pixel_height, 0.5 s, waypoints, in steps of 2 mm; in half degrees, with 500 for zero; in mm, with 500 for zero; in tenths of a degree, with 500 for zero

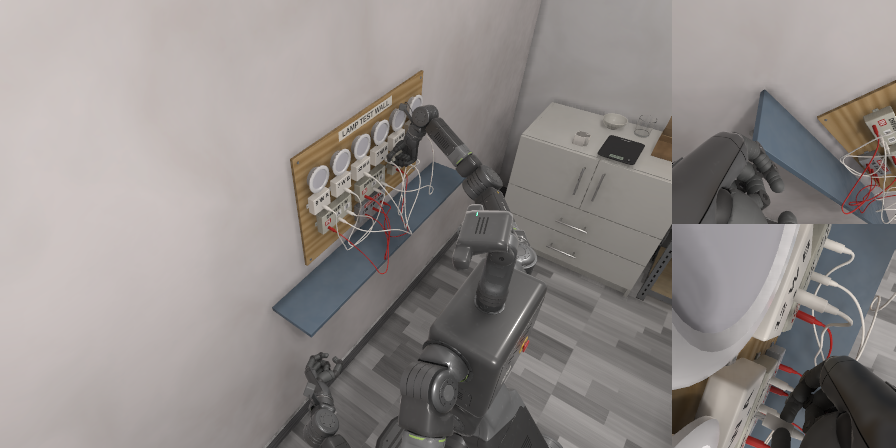R 143 972 1367, -77 53 -36, 35 82 45, 0, tips 19 36 106, 19 56 108, 7 45 63, -10 44 56, -22 42 50. L -66 1140 689, 58 6 82, 78 -33 -53, 9, tips 17 -30 106, 17 -64 108, 6 -43 74, -10 -40 66, -21 -38 59. Base. Camera 2149, -3 68 73, 100 5 0

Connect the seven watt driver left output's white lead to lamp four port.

R385161590504506505501t501511495i502488493m500500500r500500500l500500500 L332354504500500500499t500499500i500500500m500500499r500500500l501500500 B500500500
